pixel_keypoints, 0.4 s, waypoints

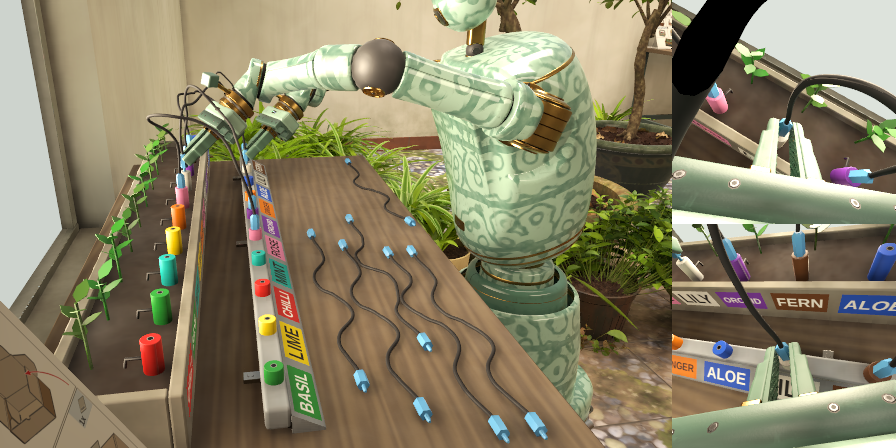R -201 -167 1368, -66 74 -14, -51 -30 80, 13. L -288 -131 1147, -67 74 -11, -50 -33 80, 13. Base. Camera 437, 1 -93 -37

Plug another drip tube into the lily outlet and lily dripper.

R447348504416406509413402502 L393347506352413503355416512 B499500500
